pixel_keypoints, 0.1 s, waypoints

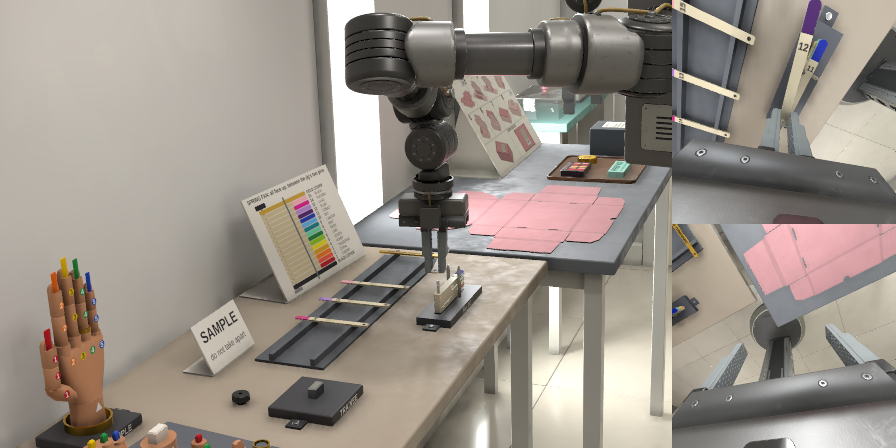R 476 -234 2051, 5 96 27, 61 -25 75, 110. L 168 69 1801, 6 96 28, 97 2 -25, 11. Camera 665, -6 -96 -28

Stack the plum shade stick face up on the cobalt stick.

R744225500 L598463491606566491595564491
